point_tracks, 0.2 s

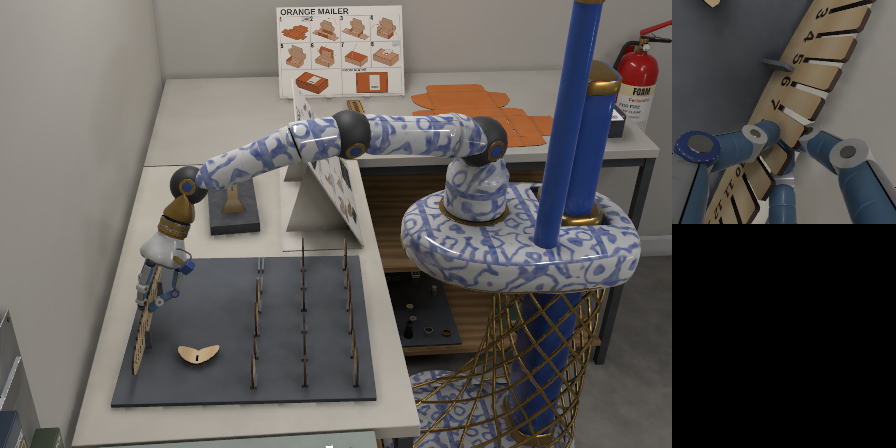R -375 157 1535, -37 92 12, -91 -33 -25, 0, tips 0 -12 146, 4 3 146, -6 2 145. Base. Camera 1030, 1 -85 -53
0: (165.4, 246.7, 1.521)
1: (149.6, 304.3, 1.538)
2: (139.7, 301.2, 1.533)
3: (0.000, -0.012, 0.146)
4: (0.004, 0.003, 0.146)
5: (-0.006, 0.002, 0.145)
base: (0.000, 0.000, 0.000)

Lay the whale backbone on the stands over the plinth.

0: (164.7, 235.1, 1.508)
1: (159.5, 296.8, 1.530)
2: (127.4, 286.5, 1.514)
3: (0.000, 0.019, 0.123)
4: (-0.032, -0.019, 0.105)
5: (0.030, -0.017, 0.108)
